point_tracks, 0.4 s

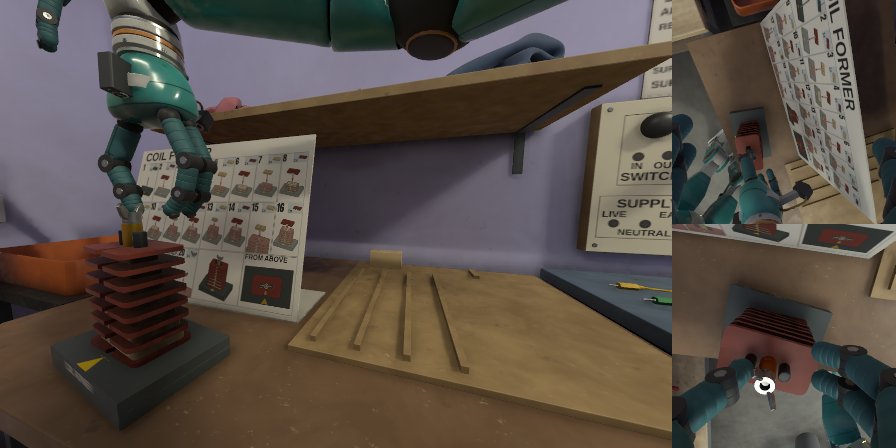R -200 -24 252, -1 100 7, 99 2 -14, 42, tips 0 -32 146, 12 28 147, -12 28 146. L -319 -253 338, 4 97 24, 59 -22 77, 126, tips 0 75 145, 12 -74 147, -12 -74 147. Base. Head -3 6. Camera 182, 0 -100 -10
0: (151.8, 91.4, 0.244)
1: (133.4, 202.0, 0.257)
2: (182.3, 202.1, 0.248)
3: (0.000, -0.032, 0.146)
4: (0.012, 0.028, 0.147)
5: (-0.012, 0.028, 0.146)
10: (99.8, -45.0, 0.309)
11: (178.4, 70.1, 0.394)
12: (46.2, 34.1, 0.281)
13: (0.000, 0.075, 0.145)
14: (0.012, -0.074, 0.147)
15: (-0.012, -0.074, 0.147)
base: (0.000, 0.000, 0.000)
head: (-0.060, 0.098)

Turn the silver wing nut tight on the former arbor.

0: (157.6, 92.5, 0.246)
1: (139.7, 202.1, 0.258)
2: (187.6, 202.3, 0.251)
3: (0.000, -0.029, 0.145)
10: (100.2, -44.8, 0.309)
11: (178.6, 70.2, 0.394)
12: (46.6, 34.2, 0.281)
head: (-0.061, 0.100)
